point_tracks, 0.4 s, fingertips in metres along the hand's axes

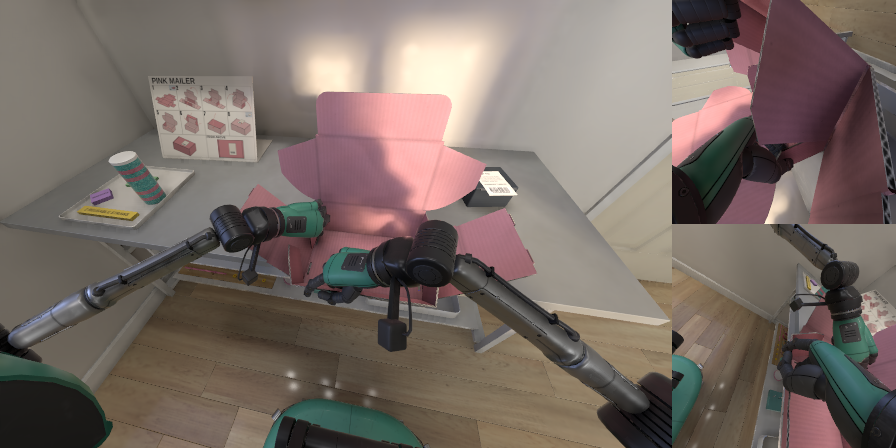R 9 142 428, -2 67 74, -92 -31 25, 0, tips 33 78 94, 31 110 121, 5 40 64, -9 37 59, -22 38 54. L -57 -13 561, 8 -24 97, -99 -11 5, 0, tips 15 -41 124, 20 -54 125, 4 -54 125, -12 -46 120, -27 -50 109. Base. Head 10 38. Camera 1264, -3 -68 -73
0: (342.8, 263.7, 0.340)
1: (344.8, 299.4, 0.426)
2: (335.1, 295.3, 0.431)
3 thumb: (0.033, 0.078, 0.094)
4 index: (0.031, 0.110, 0.121)
5 middle: (0.005, 0.040, 0.064)
6 ring: (-0.009, 0.037, 0.059)
7 little: (-0.022, 0.038, 0.054)
10: (301.8, 231.0, 0.445)
11: (308.4, 217.4, 0.562)
12: (316.3, 218.3, 0.561)
13 thumb: (0.015, -0.041, 0.124)
14 index: (0.020, -0.054, 0.125)
15 middle: (0.004, -0.054, 0.125)
16 ring: (-0.012, -0.046, 0.120)
17 little: (-0.027, -0.050, 0.109)
base: (0.000, 0.000, 0.000)
head: (0.176, 0.662)

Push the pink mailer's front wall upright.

0: (347.3, 230.1, 0.370)
1: (348.5, 269.9, 0.456)
2: (339.5, 266.3, 0.462)
3 thumb: (0.033, 0.078, 0.095)
4 index: (0.027, 0.110, 0.121)
7 little: (-0.021, 0.038, 0.054)
10: (303.3, 228.8, 0.458)
11: (309.4, 216.4, 0.575)
12: (317.1, 217.2, 0.574)
13 thumb: (0.014, -0.060, 0.116)
14 index: (0.020, -0.039, 0.119)
15 middle: (0.004, -0.048, 0.122)
16 ring: (-0.014, -0.052, 0.123)
17 little: (-0.028, -0.051, 0.109)
